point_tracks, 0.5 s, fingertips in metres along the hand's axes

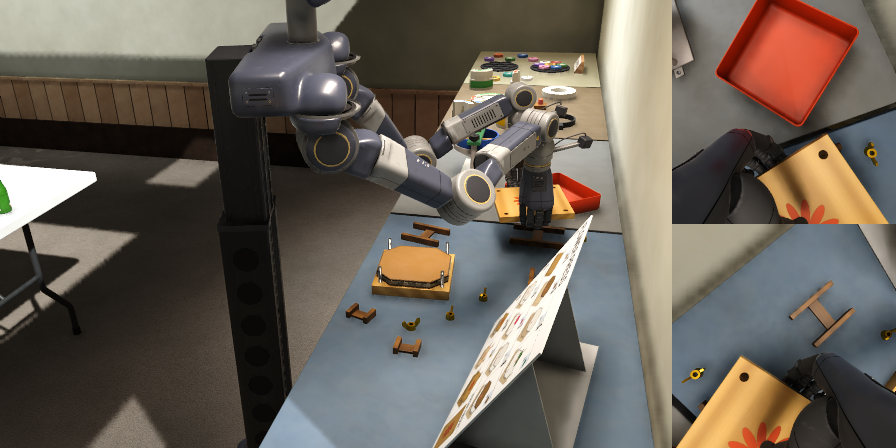R 493 -39 1607, 17 35 92, -2 94 -35, 60, tips 15 9 124, 21 84 125, 4 84 125, -12 85 122, -27 87 109. L 505 -93 1715, 7 95 -30, -10 -29 -95, 60, tips 15 -9 125, 22 -84 125, 4 -84 125, -12 -85 122, -27 -87 109. Base. Camera 1658, -5 -90 -44
0: (544.7, 187.0, 1.497)
1: (537.3, 191.7, 1.621)
2: (540.0, 222.2, 1.593)
3 thumb: (0.015, 0.009, 0.124)
4 index: (0.021, 0.084, 0.125)
5 middle: (0.004, 0.084, 0.125)
6 ring: (-0.012, 0.085, 0.122)
7 little: (-0.027, 0.087, 0.109)
10: (523.0, 144.5, 1.750)
11: (533.2, 181.7, 1.677)
12: (527.5, 192.3, 1.753)
13 thumb: (0.015, -0.009, 0.125)
14 index: (0.022, -0.084, 0.125)
15 middle: (0.004, -0.084, 0.125)
16 ring: (-0.012, -0.085, 0.122)
17 little: (-0.027, -0.087, 0.109)
base: (0.000, 0.000, 0.000)

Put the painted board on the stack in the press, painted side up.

0: (544.6, 187.1, 1.496)
1: (537.3, 191.9, 1.621)
2: (540.0, 222.1, 1.593)
4 index: (0.020, 0.082, 0.125)
6 ring: (-0.012, 0.083, 0.122)
7 little: (-0.027, 0.088, 0.109)
10: (523.0, 144.5, 1.749)
11: (533.1, 181.7, 1.676)
12: (527.5, 192.2, 1.752)
14 index: (0.021, -0.082, 0.125)
15 middle: (0.004, -0.085, 0.125)
16 ring: (-0.013, -0.083, 0.122)
base: (-0.017, 0.007, -0.020)
